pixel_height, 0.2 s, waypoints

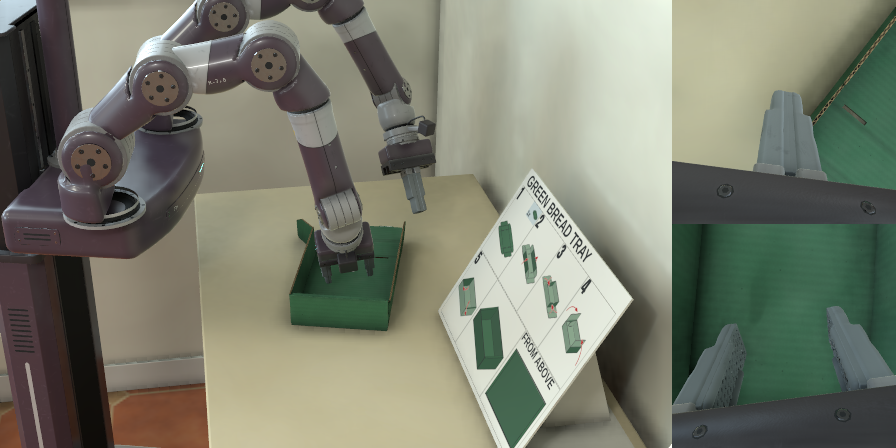R 9 936 1646, 7 84 55, 99 -14 9, 64. L 146 894 1816, 21 82 -54, -93 0 -37, 0. Base. Camera 980, -1 46 89, 100 1 0

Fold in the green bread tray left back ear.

R347273033501515508500 L417205086501500500501 B501500500
